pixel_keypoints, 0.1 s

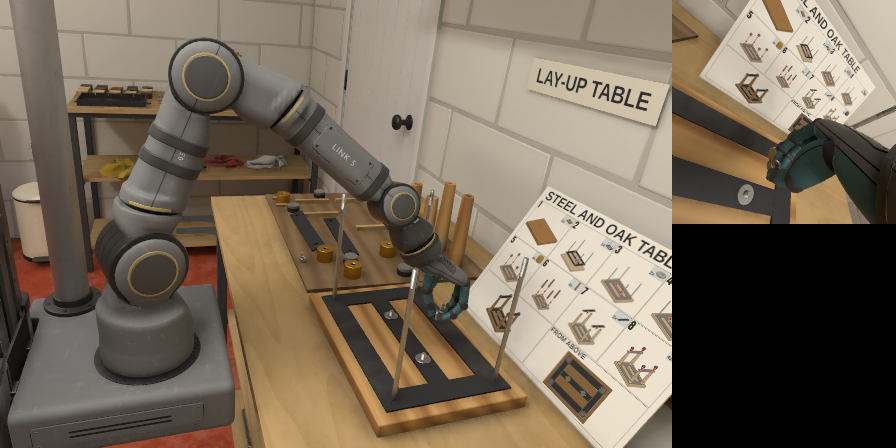R 173 146 843, -9 91 40, 100 10 1, 8, tips 13 26 104, 20 48 106, 5 45 105. Base. Camera 571, 9 -91 -40

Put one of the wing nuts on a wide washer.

R610563496591657499603660494t501509498i499493498m500499499 B500500500
